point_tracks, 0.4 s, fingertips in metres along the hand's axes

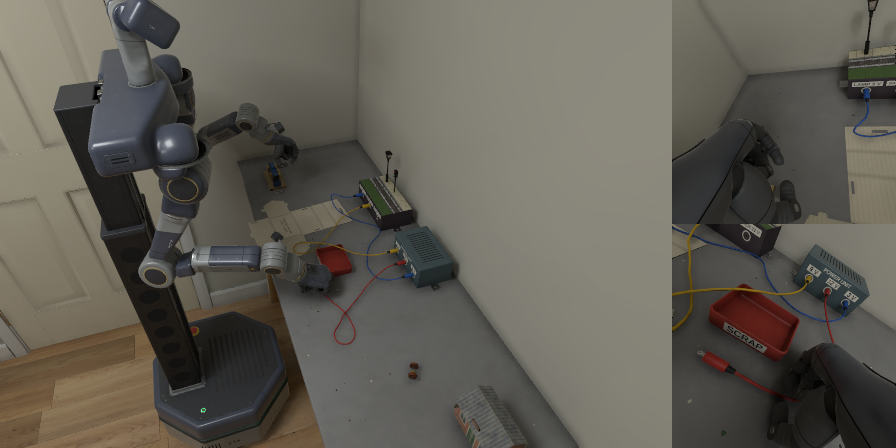R -59 191 1354, -3 67 74, 95 -21 22, 7, tips 18 31 106, 18 63 108, 7 44 74, -10 40 66, -21 39 59. L -162 -199 1593, 16 87 46, -59 46 -67, 10, tips 18 -29 106, 18 -65 107, 7 -43 75, -10 -40 66, -21 -39 60. Base. Camera 1020, -1 -76 -65
0: (314.8, 263.6, 1.265)
1: (310.4, 289.3, 1.351)
2: (319.4, 287.1, 1.357)
3 thumb: (0.018, 0.031, 0.106)
4 index: (0.018, 0.063, 0.108)
5 middle: (0.007, 0.044, 0.074)
6 ring: (-0.010, 0.040, 0.066)
7 little: (-0.021, 0.039, 0.059)
10: (280.6, 131.6, 1.537)
11: (285.3, 166.8, 1.583)
12: (291.0, 163.6, 1.602)
13 thumb: (0.018, -0.029, 0.106)
14 index: (0.018, -0.065, 0.107)
15 middle: (0.007, -0.043, 0.075)
16 ring: (-0.010, -0.040, 0.066)
17 little: (-0.021, -0.039, 0.060)
base: (0.000, 0.000, 0.000)

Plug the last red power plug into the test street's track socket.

0: (314.9, 263.9, 1.265)
1: (311.3, 289.4, 1.352)
2: (318.5, 287.6, 1.357)
3 thumb: (0.018, 0.034, 0.106)
4 index: (0.019, 0.056, 0.108)
10: (280.8, 131.6, 1.537)
11: (285.4, 166.8, 1.583)
12: (291.1, 163.5, 1.603)
13 thumb: (0.018, -0.028, 0.106)
14 index: (0.017, -0.064, 0.107)
17 little: (-0.022, -0.040, 0.059)
